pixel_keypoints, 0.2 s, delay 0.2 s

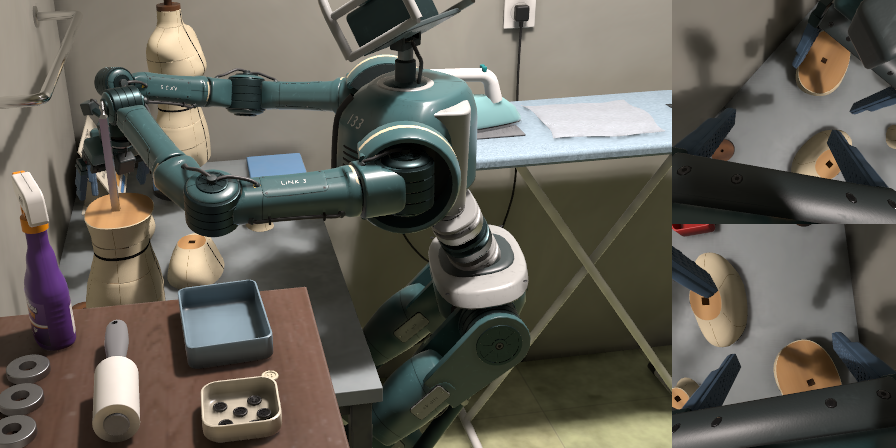R -425 -75 1877, 6 98 21, -99 9 -14, 110. L -424 -75 1759, -27 63 73, 81 -27 52, 110. Base. Camera 872, -3 -90 -42

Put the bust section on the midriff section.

R275352546314430548252442541 L293393550321442546257463555 B500500500
